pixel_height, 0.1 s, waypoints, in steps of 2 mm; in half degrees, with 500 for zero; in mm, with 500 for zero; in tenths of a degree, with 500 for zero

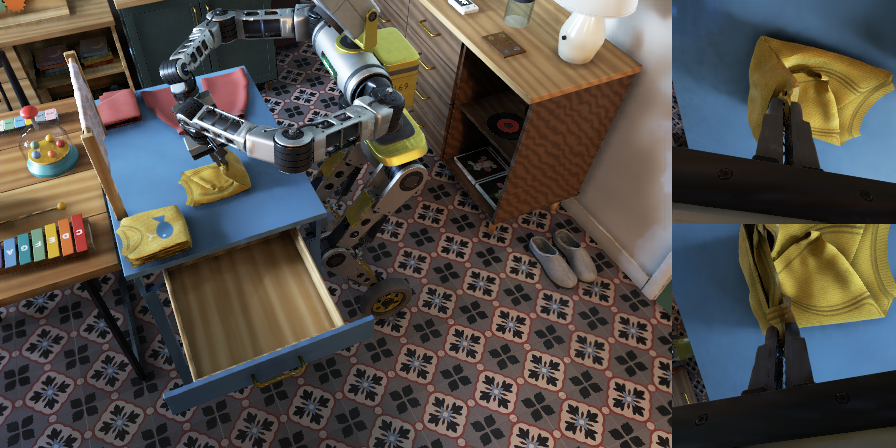R -351 1046 1219, 31 94 -16, -88 22 -41, 5. L -309 1044 1122, 14 96 25, -90 22 -37, 4. Base. Camera 1949, 0 76 65, 100 0 0

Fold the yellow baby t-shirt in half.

R202142447500500501497 L212165448499500501497 B500500500
